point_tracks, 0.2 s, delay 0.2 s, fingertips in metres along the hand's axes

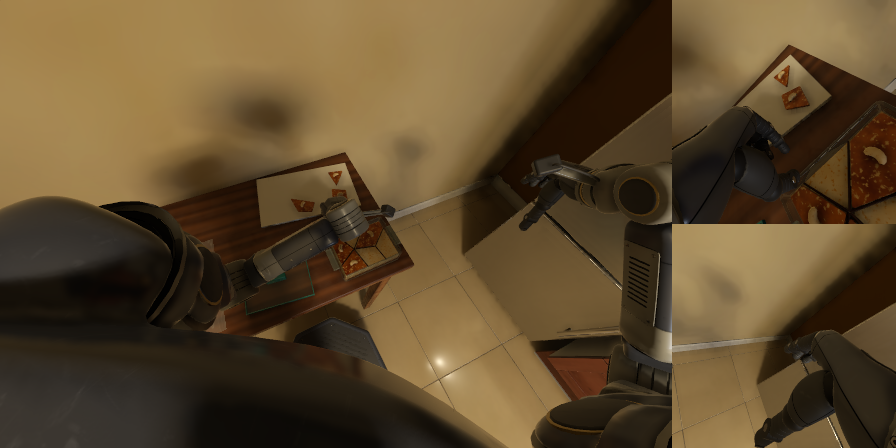R 401 -47 469, 3 43 90, 40 -83 38, 96, tips 15 -12 123, 21 106 124, 4 106 125, -13 107 122, -28 104 102. L 14 -4 680, -1 50 87, 19 85 -49, 12, tips 15 -28 124, 15 -66 126, 6 -44 74, -10 -40 66, -22 -39 59. Base. Head 20 60. Camera 799, 0 -50 -87
0: (581.3, 161.6, 0.361)
1: (524.4, 223.6, 0.447)
2: (528.4, 179.5, 0.491)
3 thumb: (0.015, -0.012, 0.123)
4 index: (0.021, 0.106, 0.124)
5 middle: (0.004, 0.106, 0.125)
6 ring: (-0.013, 0.107, 0.122)
7 little: (-0.028, 0.104, 0.102)
10: (340.9, 198.1, 0.576)
11: (340.7, 226.2, 0.672)
12: (338.5, 217.3, 0.688)
13 thumb: (0.015, -0.028, 0.124)
14 index: (0.015, -0.066, 0.126)
15 middle: (0.006, -0.044, 0.074)
16 ring: (-0.010, -0.040, 0.066)
17 little: (-0.022, -0.039, 0.059)
base: (0.000, 0.000, 0.000)
head: (0.350, 1.046)

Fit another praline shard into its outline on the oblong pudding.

0: (580.7, 161.2, 0.361)
1: (524.0, 223.2, 0.447)
2: (528.0, 179.2, 0.492)
10: (340.2, 172.0, 0.623)
11: (341.4, 201.7, 0.719)
12: (337.8, 193.9, 0.735)
13 thumb: (0.015, -0.027, 0.125)
14 index: (0.015, -0.067, 0.126)
17 little: (-0.021, -0.039, 0.059)
head: (0.352, 1.046)
